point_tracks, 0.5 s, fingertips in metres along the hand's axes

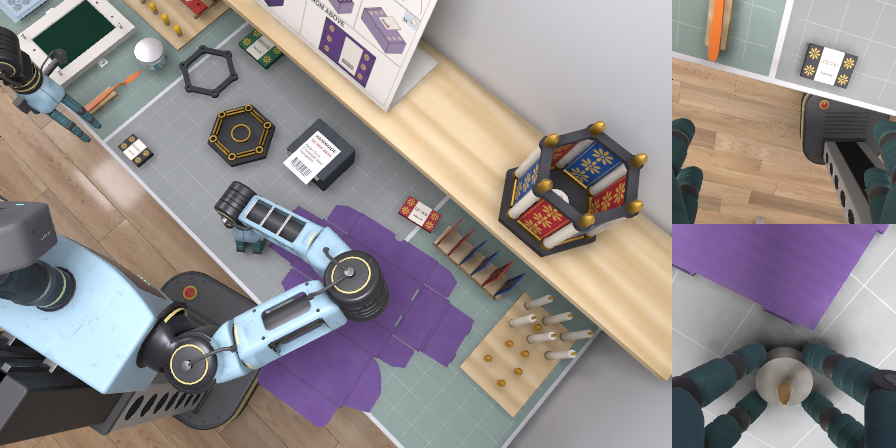R -188 24 1173, 0 28 96, -12 95 -28, 23, tips 19 -19 131, 19 20 131, -19 20 131, -19 -20 131. L -574 -228 1069, 0 28 96, 87 48 -14, 112, tips 19 66 131, 19 -66 131, -19 -66 131, -19 66 131. Base. Camera 1154, 0 -28 -96
0: (245.5, 218.4, 1.058)
1: (255.7, 224.6, 1.179)
2: (252.6, 242.2, 1.167)
3 thumb: (0.019, -0.019, 0.131)
4 index: (0.019, 0.020, 0.131)
5 middle: (-0.019, 0.020, 0.131)
6 ring: (-0.019, -0.020, 0.131)
10: (31.3, 84.5, 0.954)
11: (88.9, 129.4, 1.060)
12: (39.5, 101.5, 1.079)
13 thumb: (0.019, 0.066, 0.131)
14 index: (0.019, -0.066, 0.131)
15 middle: (-0.019, -0.066, 0.131)
16 ring: (-0.019, 0.066, 0.131)
base: (0.000, 0.000, 0.000)

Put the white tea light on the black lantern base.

0: (245.5, 218.4, 1.058)
1: (254.9, 229.2, 1.176)
2: (253.5, 237.5, 1.171)
3 thumb: (0.019, -0.005, 0.126)
4 index: (0.019, 0.000, 0.123)
5 middle: (-0.019, 0.001, 0.123)
6 ring: (-0.019, 0.000, 0.123)
10: (31.3, 84.6, 0.954)
11: (88.9, 129.4, 1.060)
12: (39.5, 101.5, 1.078)
